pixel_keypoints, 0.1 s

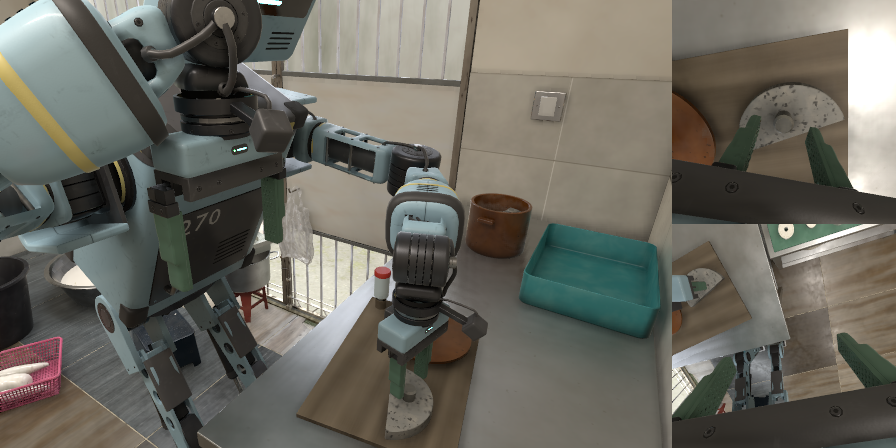R -104 27 423, -1 92 40, -58 32 -75, 110. L 113 238 650, -1 92 40, -72 27 -64, 50. Base. Camera 540, 1 -92 -40

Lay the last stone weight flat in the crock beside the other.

R384359500 L577648512558761512584726511 B500500500
